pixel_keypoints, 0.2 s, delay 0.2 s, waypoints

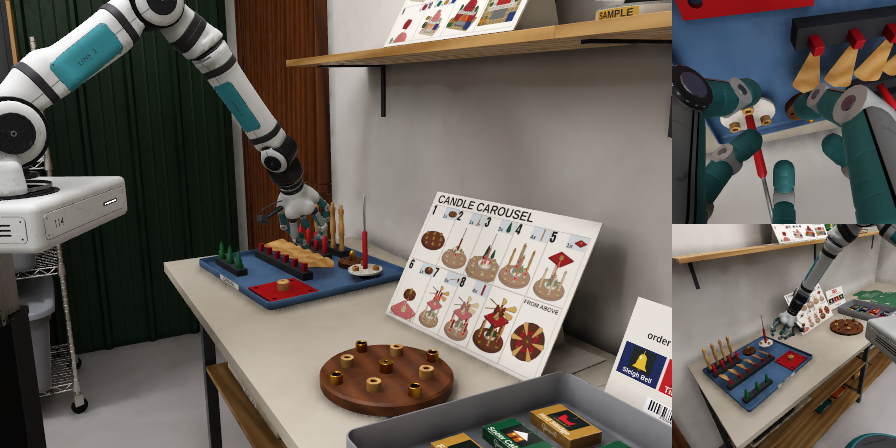R -65 22 1548, 25 72 65, 30 -69 65, 61, tips 0 -39 146, 24 -8 147, 23 31 147, -23 31 147, -24 -8 147. Base. Camera 506, -2 -98 -22

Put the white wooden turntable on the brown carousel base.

R500477505510540515518505506t500500500i500500500m500500500r500500500l500500500
